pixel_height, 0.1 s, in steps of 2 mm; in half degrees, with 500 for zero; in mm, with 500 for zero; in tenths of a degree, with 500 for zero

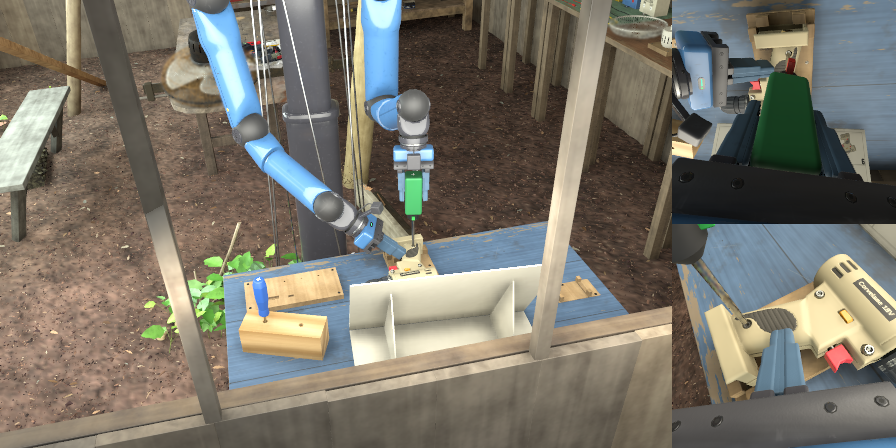R 99 972 1283, 78 61 -12, -16 1 -99, 0. L 138 814 1308, -2 98 -22, 100 0 -7, 46. Base. Camera 1854, -4 56 83, 100 7 0

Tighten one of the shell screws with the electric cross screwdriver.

R400252440500500500500 L413196517500500500490 B500500500
